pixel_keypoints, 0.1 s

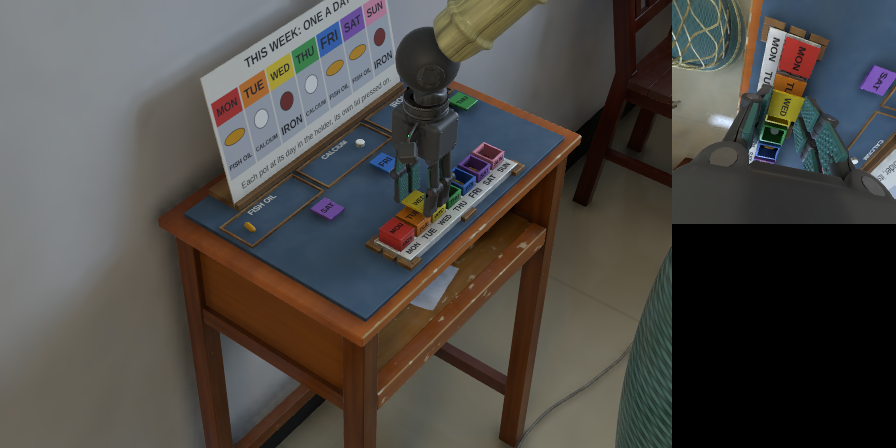R 126 -47 1645, 2 74 67, -77 -41 48, 39. Camera 1929, -1 -75 -66

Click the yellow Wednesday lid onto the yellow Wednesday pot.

R593348508603456509577436506
